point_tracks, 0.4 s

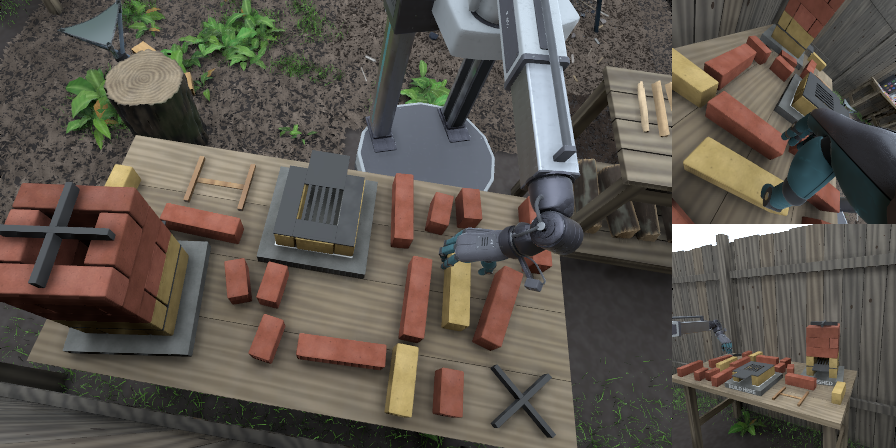R 288 97 901, 3 45 89, -97 -20 13, 69, tips 15 5 122, 21 89 123, 4 89 123, -13 90 120, -28 90 104. Base. Camera 990, 4 -44 -90
0: (477.9, 244.8, 0.794)
1: (482.4, 270.4, 0.896)
2: (442.5, 261.9, 0.907)
3: (0.015, 0.005, 0.122)
4: (0.021, 0.089, 0.123)
5: (0.004, 0.089, 0.123)
6: (-0.013, 0.090, 0.120)
7: (-0.028, 0.090, 0.104)
base: (0.000, 0.000, 0.000)

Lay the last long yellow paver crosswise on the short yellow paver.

0: (484.6, 261.0, 0.827)
1: (484.3, 282.4, 0.933)
2: (446.3, 275.6, 0.937)
5: (0.004, 0.090, 0.123)
6: (-0.013, 0.090, 0.119)
7: (-0.028, 0.091, 0.104)
